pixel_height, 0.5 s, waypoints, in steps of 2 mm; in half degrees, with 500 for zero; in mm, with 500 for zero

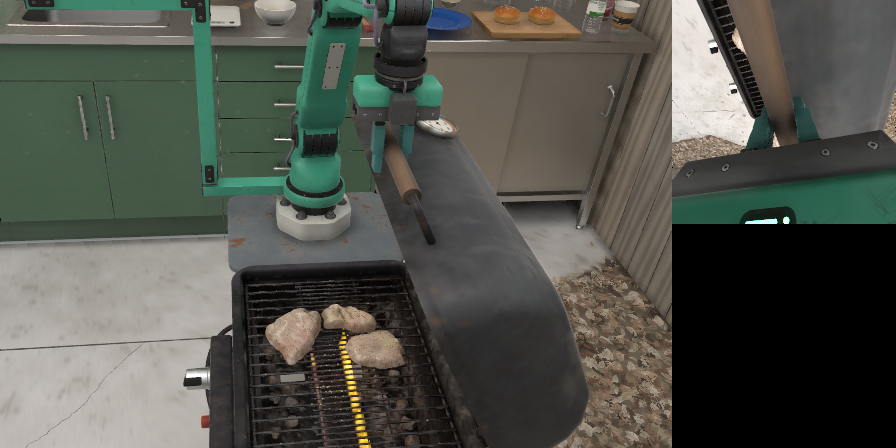R 103 454 818, 1 100 -2, 99 0 15, 25. Camera 1688, 3 57 82, 100 -6 0

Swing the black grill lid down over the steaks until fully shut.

R301205581501500501476
